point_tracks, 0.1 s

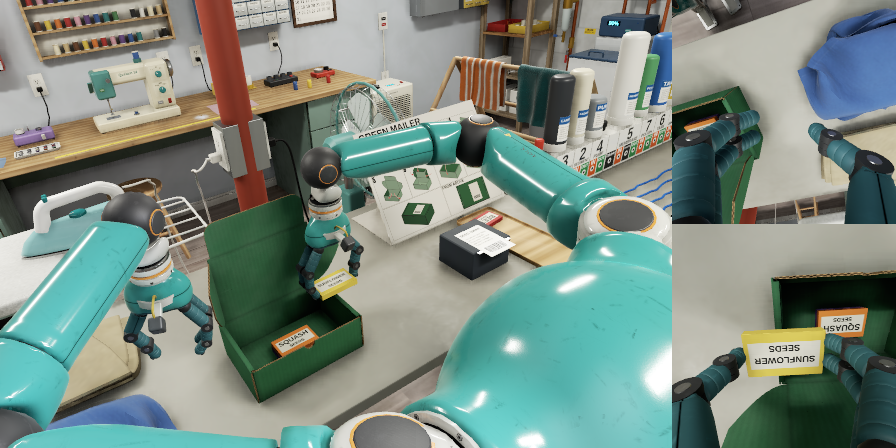R -5 108 925, 9 87 48, -83 33 -44, 77, tips 0 -47 145, 12 47 147, -12 47 147. L -245 187 732, 4 82 57, -97 17 -17, 50, tips 0 34 146, 12 -33 146, -12 -32 146. Base. Camera 674, -9 -86 -49
0: (326.6, 224.9, 0.868)
1: (352.7, 269.3, 0.947)
2: (311.1, 288.2, 0.904)
3: (0.000, -0.047, 0.145)
4: (0.012, 0.047, 0.147)
5: (-0.012, 0.047, 0.147)
10: (155.9, 286.6, 0.663)
11: (152.7, 349.2, 0.726)
12: (199.1, 339.5, 0.738)
13: (0.000, 0.034, 0.146)
14: (0.012, -0.033, 0.146)
15: (-0.012, -0.032, 0.146)
base: (0.000, 0.000, 0.000)

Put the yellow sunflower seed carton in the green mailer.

0: (304.3, 235.1, 0.845)
1: (329.5, 281.2, 0.922)
2: (292.5, 297.9, 0.885)
3: (0.000, -0.038, 0.145)
4: (0.012, 0.040, 0.147)
5: (-0.012, 0.040, 0.147)
10: (155.9, 286.6, 0.663)
11: (152.5, 349.2, 0.726)
12: (199.3, 339.5, 0.738)
15: (-0.012, -0.033, 0.147)
